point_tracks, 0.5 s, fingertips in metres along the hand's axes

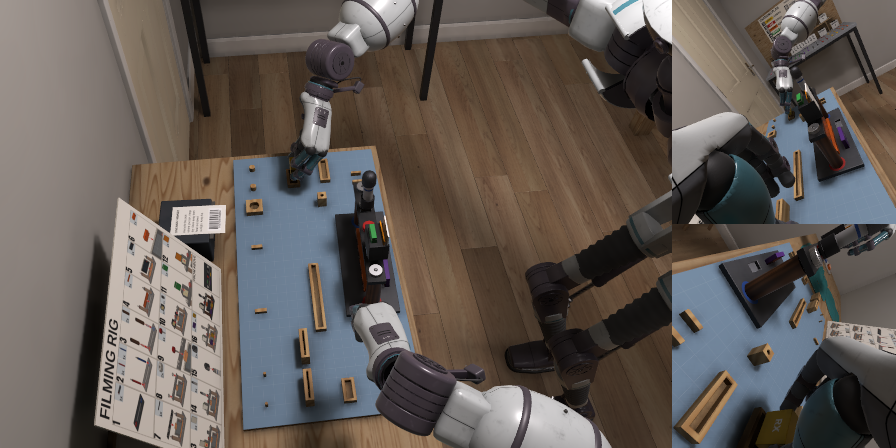R -95 -137 1495, -51 57 65, 12 79 -60, 19, tips 22 30 153, 23 85 154, 9 55 79. L 63 207 1073, -9 44 90, 34 86 -39, 37, tips 21 -29 153, 34 -86 155, 9 -87 154. Base. Camera 1167, 1 -61 -79
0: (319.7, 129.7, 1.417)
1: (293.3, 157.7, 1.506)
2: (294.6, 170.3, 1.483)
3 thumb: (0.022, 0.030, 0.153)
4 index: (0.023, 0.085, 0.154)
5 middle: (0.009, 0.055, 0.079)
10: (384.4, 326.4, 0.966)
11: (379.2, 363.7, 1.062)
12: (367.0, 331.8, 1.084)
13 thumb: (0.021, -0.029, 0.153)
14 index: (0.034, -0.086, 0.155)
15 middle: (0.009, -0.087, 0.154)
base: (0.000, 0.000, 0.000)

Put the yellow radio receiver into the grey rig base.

0: (372.5, 124.3, 1.410)
1: (343.5, 154.9, 1.496)
2: (344.7, 162.7, 1.481)
3 thumb: (0.023, 0.042, 0.150)
4 index: (0.025, 0.072, 0.152)
5 middle: (0.009, 0.056, 0.079)
10: (384.6, 326.1, 0.966)
11: (379.3, 363.4, 1.063)
12: (367.1, 331.6, 1.084)
14 index: (0.033, -0.086, 0.155)
